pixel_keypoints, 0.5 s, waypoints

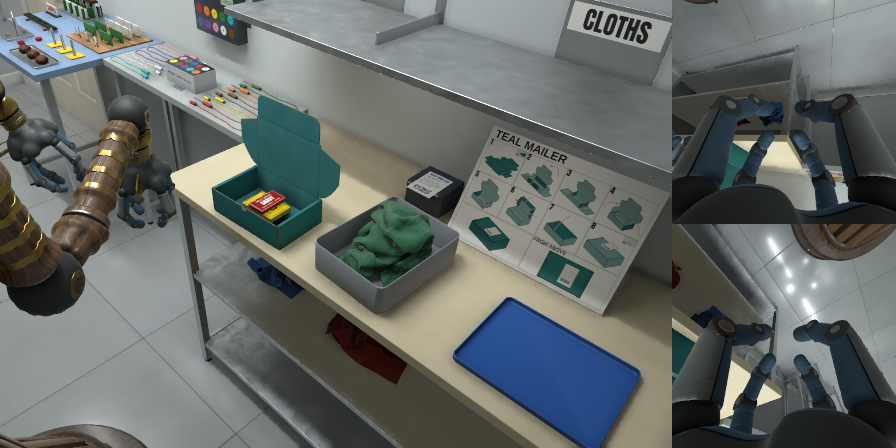R -455 -22 1300, -8 73 68, -84 -42 34, 52, tips 0 -36 178, 32 0 178, 0 36 178, -31 0 177. L -717 -125 1424, 37 67 64, -91 13 40, 50, tips 0 35 179, 35 0 178, 0 -35 179, -35 0 179. Base. Camera 1733, 4 -79 -61

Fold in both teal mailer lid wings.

R384412464396472480372457468t500502501i503500501m500499501r496500501 L266333512291389507300389495t500499500i500500500m500500500r500500499 B500500500
